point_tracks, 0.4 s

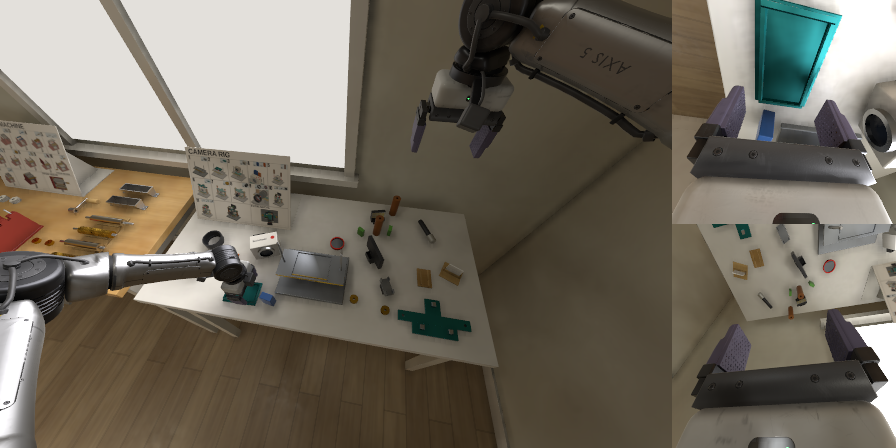R 193 -142 393, 0 60 80, -99 -13 9, 94. L -299 209 743, 0 60 80, 14 -79 60, 87. Base. Camera 778, 0 -60 -80
0: (480.6, 62.0, 0.297)
1: (479.1, 145.4, 0.388)
2: (411.9, 139.4, 0.399)
10: (231.7, 270.4, 0.647)
11: (250.9, 271.3, 0.775)
12: (238.5, 302.3, 0.711)
base: (0.000, 0.000, 0.000)

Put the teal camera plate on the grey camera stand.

0: (480.5, 62.1, 0.297)
1: (479.0, 145.4, 0.388)
2: (411.8, 139.4, 0.399)
10: (232.7, 271.8, 0.654)
11: (251.5, 272.4, 0.781)
12: (239.5, 303.2, 0.717)
